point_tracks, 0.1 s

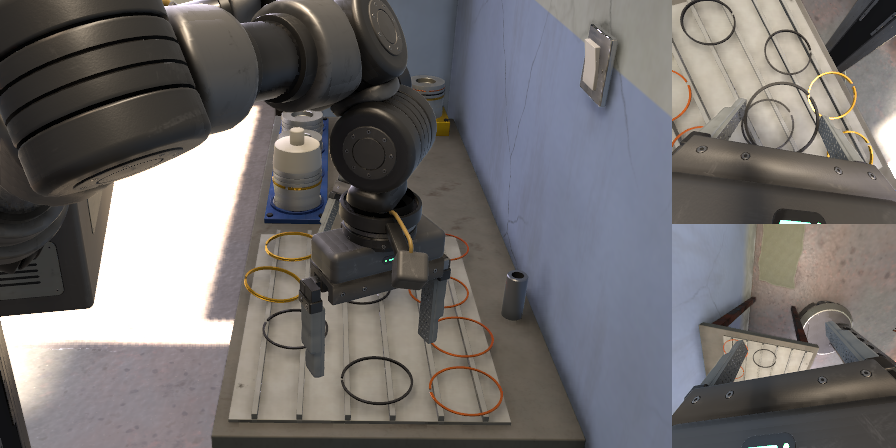R 35 113 695, -2 88 47, -90 19 -39, 110. L 22 35 1216, -36 93 -1, -79 -30 53, 100. Base. Camera 700, 2 -88 -47
0: (378.3, 231.5, 0.638)
1: (430.9, 325.7, 0.721)
2: (309.7, 361.4, 0.670)
10: (374.6, 176.3, 1.217)
11: (319.8, 232.9, 1.248)
12: (378.3, 255.8, 1.184)
base: (0.000, 0.000, 0.000)

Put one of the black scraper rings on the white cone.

0: (378.1, 231.3, 0.639)
1: (430.8, 325.5, 0.721)
2: (309.7, 361.2, 0.670)
10: (361.1, 152.3, 1.256)
11: (309.9, 210.6, 1.276)
12: (370.5, 228.4, 1.224)
